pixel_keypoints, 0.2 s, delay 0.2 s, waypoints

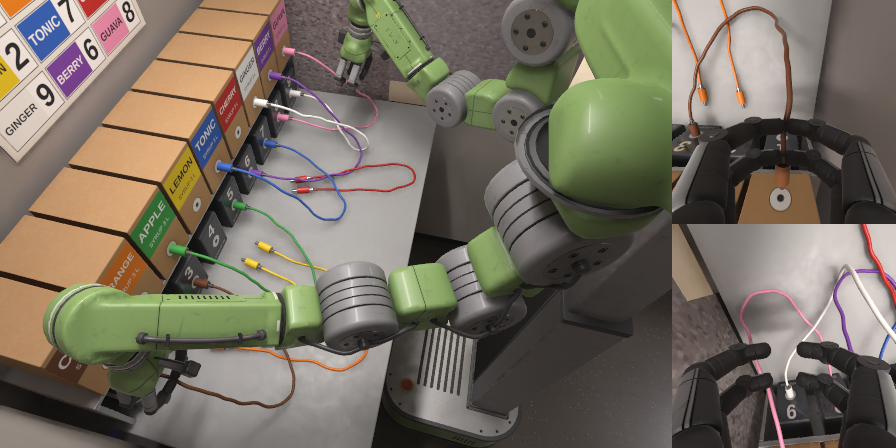R 44 -385 1129, -9 50 86, -45 75 -48, 24, tips 18 -20 131, 18 20 131, -18 20 131, -18 -20 131. L -274 246 669, -3 55 83, -25 80 -54, 0, tips 18 8 130, 18 -7 130, -18 -9 129, -18 9 129. Base. Camera 1721, -4 -56 -83

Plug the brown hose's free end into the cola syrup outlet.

R521229501520278502511296499t500500499i500500500m500500500r500500500 L291689507316733504323710508t500481485i500527479m500526480r500475480 B500500500
